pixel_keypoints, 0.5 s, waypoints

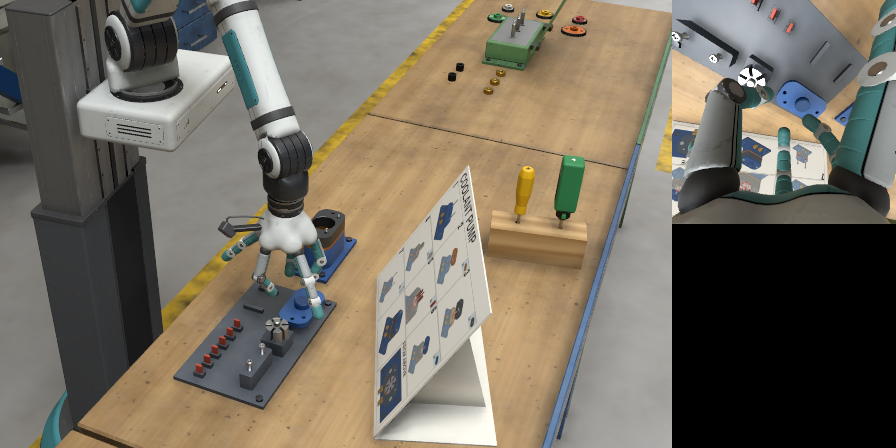R -87 99 1504, -3 83 55, 69 -38 62, 50, tips 0 -33 147, 113 -37 129, 19 27 146, -19 27 147, -113 -36 129. Base. Camera 1020, 3 -84 -55

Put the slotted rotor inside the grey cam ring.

R438549483428654478449616488t500500500i500500500m500500501r500500500l499500500
